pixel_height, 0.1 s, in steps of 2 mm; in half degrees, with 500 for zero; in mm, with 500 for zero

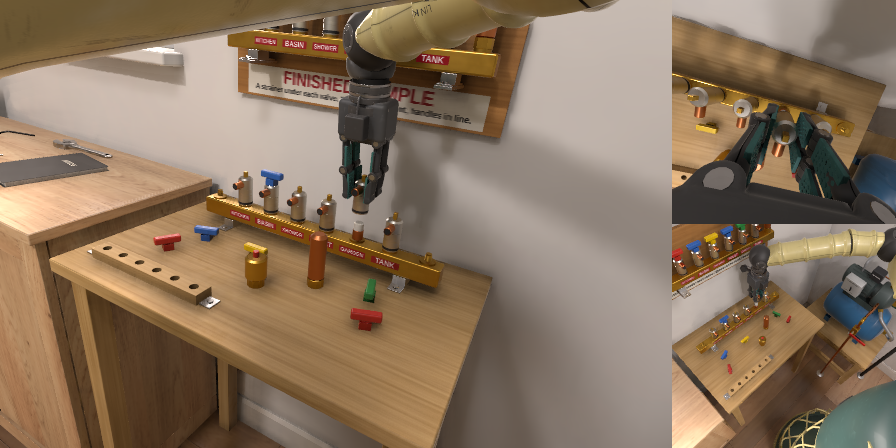R 66 215 657, 6 99 10, 88 0 -48, 26. Camera 1131, 4 40 91, 100 -9 0

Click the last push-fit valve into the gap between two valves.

R362189455501499500492
